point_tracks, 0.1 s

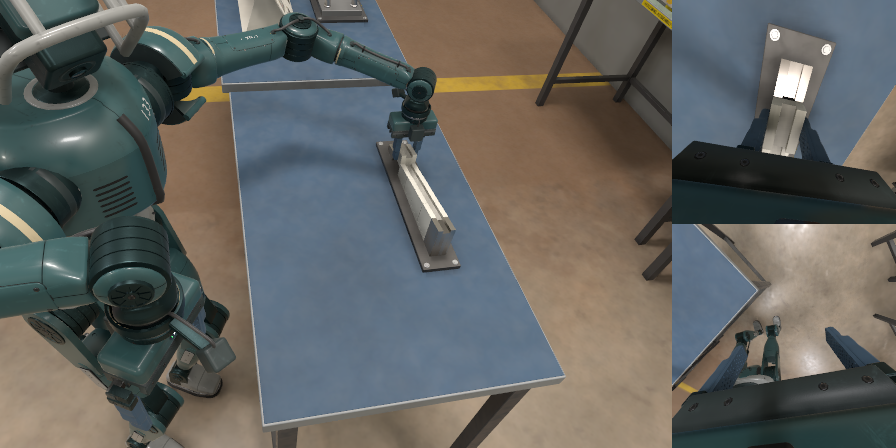R -190 168 583, -9 65 75, -32 70 -64, 110. L 179 -182 1317, -8 65 76, 98 -10 19, 40. Base. Camera 1813, 9 -65 -75
0: (149.5, 315.2, 0.492)
1: (197.1, 322.7, 0.624)
2: (136.8, 423.4, 0.541)
10: (413.2, 114.9, 1.227)
11: (415.1, 151.7, 1.323)
12: (393.1, 153.3, 1.312)
base: (0.000, 0.000, 0.000)

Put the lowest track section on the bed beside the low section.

0: (149.5, 315.3, 0.492)
1: (197.1, 322.8, 0.624)
2: (136.8, 423.5, 0.541)
10: (412.2, 118.6, 1.235)
11: (413.3, 154.9, 1.331)
12: (393.3, 156.5, 1.320)
